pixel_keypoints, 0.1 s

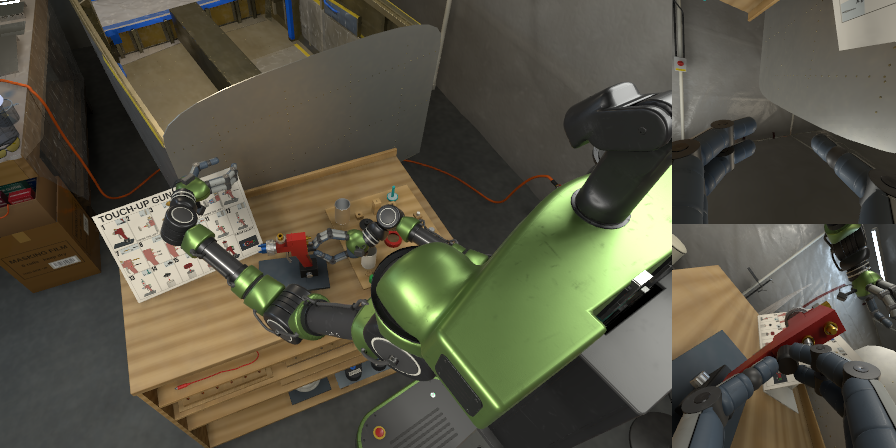R -54 72 1266, -99 11 -8, -7 -91 -40, 11, tips 0 -14 144, 12 13 146, -12 16 146. L -307 -158 1160, 55 -59 59, -84 -40 37, 51, tips 0 34 145, 12 -33 146, -12 -34 146. Base. Camera 2066, -1 -61 -79

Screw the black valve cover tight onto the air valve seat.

R521528500482540495481530505t500508497i500493498m500491497 L355448500379407499396418501t500500500i500500500m500500500 B500500500
